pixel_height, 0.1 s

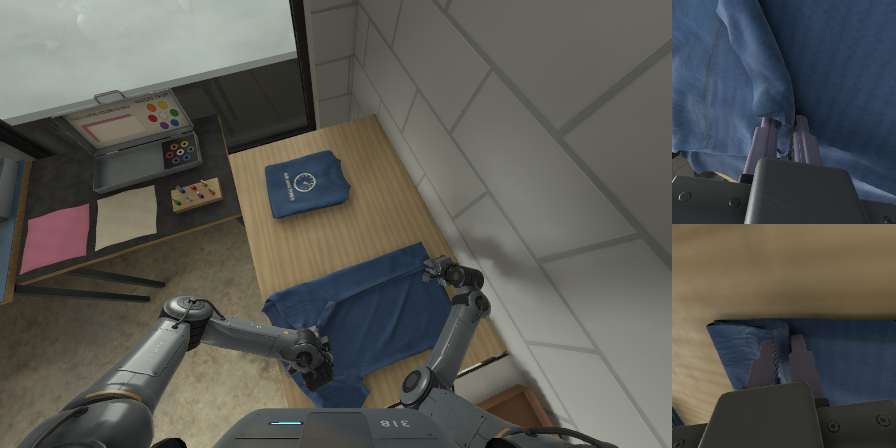R 365 899 178, -15 91 38, 32 41 -86, 16. L -77 894 -62, -14 91 39, 32 41 -86, 16. Base. Head 0 69. Camera 926, 0 93 36, 100 0 0

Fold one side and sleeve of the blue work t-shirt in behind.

R430266032 L314335036 B500500500
